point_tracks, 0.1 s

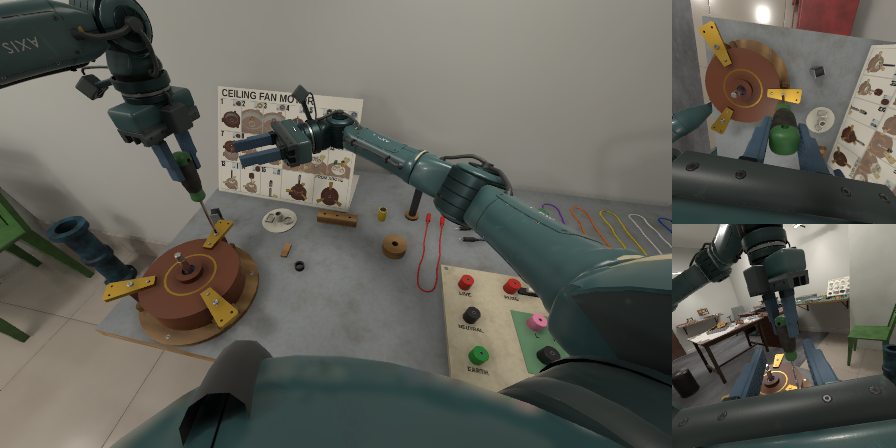R -178 -137 487, -89 32 -31, -45 -65 62, 48. L -274 -101 458, -1 70 72, 31 -68 66, 32. Base. Head -18 46. Camera 506, 0 -70 -72
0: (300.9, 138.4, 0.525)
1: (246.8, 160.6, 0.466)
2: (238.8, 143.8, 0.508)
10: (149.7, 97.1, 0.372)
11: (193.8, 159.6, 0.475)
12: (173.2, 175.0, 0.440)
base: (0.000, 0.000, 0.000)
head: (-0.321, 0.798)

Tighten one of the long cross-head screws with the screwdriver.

0: (300.9, 138.5, 0.526)
1: (246.8, 160.6, 0.467)
2: (238.9, 143.8, 0.509)
10: (150.7, 99.0, 0.375)
11: (190.7, 165.9, 0.466)
12: (179.6, 170.4, 0.456)
